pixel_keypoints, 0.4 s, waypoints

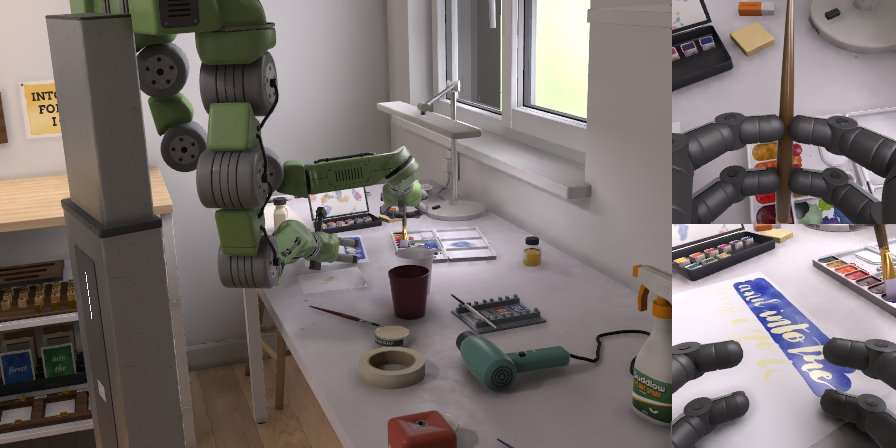R 8 64 2070, 42 10 90, 90 8 -43, 46, tips 18 -31 131, 18 31 131, -18 31 131, -18 -31 131. L 172 -35 2166, 13 37 92, 99 -1 -14, 1, tips 19 9 130, 18 -8 131, -18 -9 130, -18 10 130. Base. Camera 649, -5 -96 -27

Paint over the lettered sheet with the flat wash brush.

R481541501490545501517549500t500500500i500500500m500508503r500486504 L566450501571479501566478501t500482487i500528478m500529474r500470476 B500500500
